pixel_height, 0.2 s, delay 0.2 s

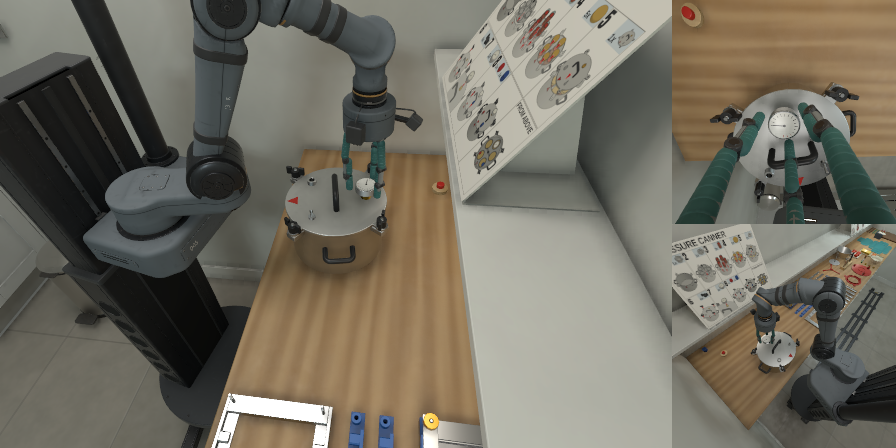R 48 531 644, 0 100 0, 55 0 -84, 61. Base. Camera 712, -3 72 70, 100 4 0

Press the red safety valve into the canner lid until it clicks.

R368166216492494493500 B500500500
